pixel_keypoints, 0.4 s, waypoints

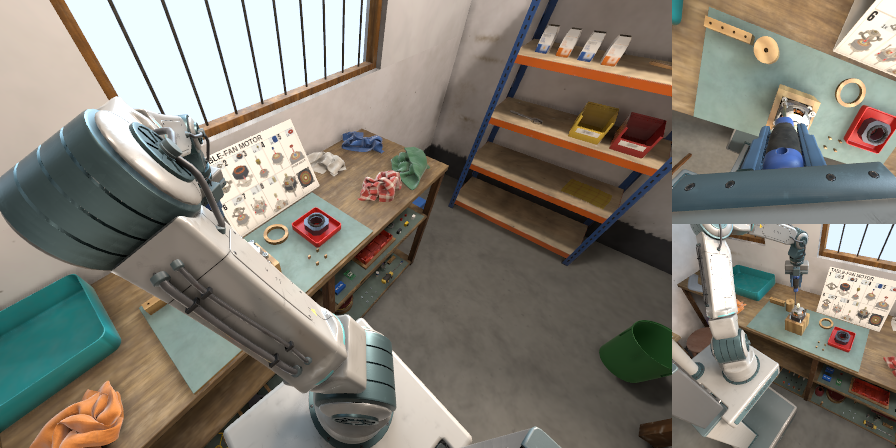R -300 -12 678, -2 68 73, 31 -69 65, 31. Base. Camera 781, 0 -68 -73

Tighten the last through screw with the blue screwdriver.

R361429493378498496378481488 B500500500
